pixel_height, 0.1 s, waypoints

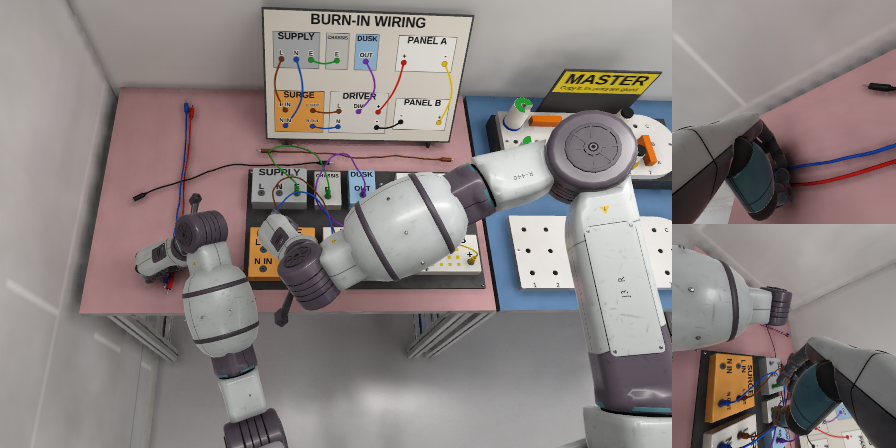R -8 974 405, 33 87 36, -73 0 68, 33, tips 21 31 153, 34 84 155, 9 85 155. L -326 1208 408, 0 100 -1, 96 1 29, 0, tips 24 -45 133, 28 -65 136, 9 -54 87. Base. Camera 1201, 7 91 41, 100 -7 0

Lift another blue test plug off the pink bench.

R297239227500500500501t500499500i500500500m500500500 L165270000500500500501t500496498i500503498m500500500 B500500500
